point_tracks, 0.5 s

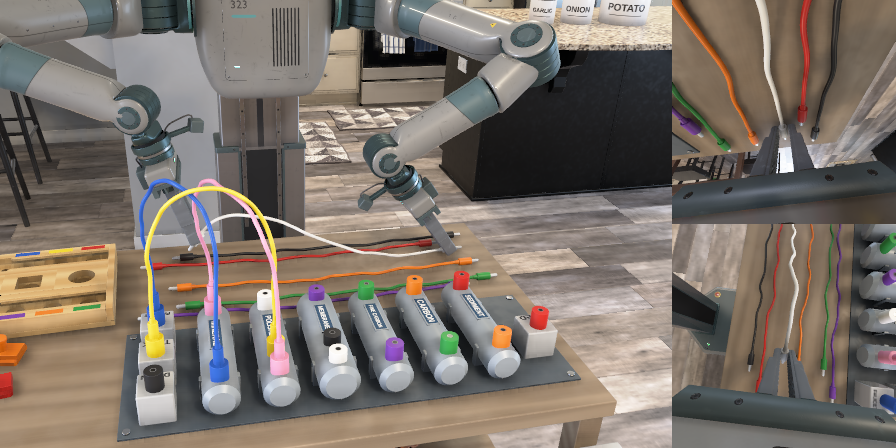R -266 21 1297, 29 83 47, 18 44 -88, 13. L 232 44 1447, 54 67 50, -27 -43 86, 19. Base. Camera 692, 2 -90 -44
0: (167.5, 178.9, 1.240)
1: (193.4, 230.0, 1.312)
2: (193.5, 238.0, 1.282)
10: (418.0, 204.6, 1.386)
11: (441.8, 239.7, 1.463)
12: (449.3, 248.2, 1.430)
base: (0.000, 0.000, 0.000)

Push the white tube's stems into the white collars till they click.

0: (167.6, 178.9, 1.240)
1: (193.6, 231.5, 1.306)
2: (193.6, 236.4, 1.288)
10: (418.3, 205.2, 1.386)
11: (443.5, 242.5, 1.456)
12: (447.3, 246.9, 1.439)
